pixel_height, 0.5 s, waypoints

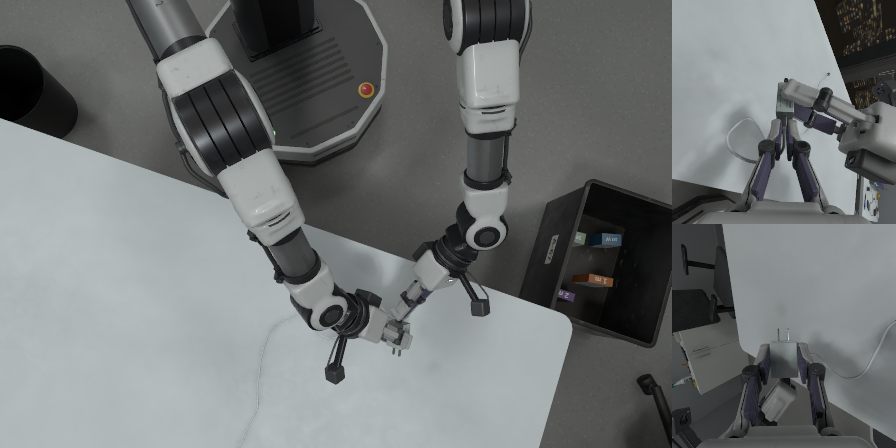R 115 996 -74, 59 75 -30, -73 65 20, 33. L 129 992 -27, -50 60 -63, -69 -71 -13, 5. Camera 1108, 1 99 12, 100 -1 0

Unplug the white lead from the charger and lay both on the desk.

R393336111500500500467 L402299121500500500495
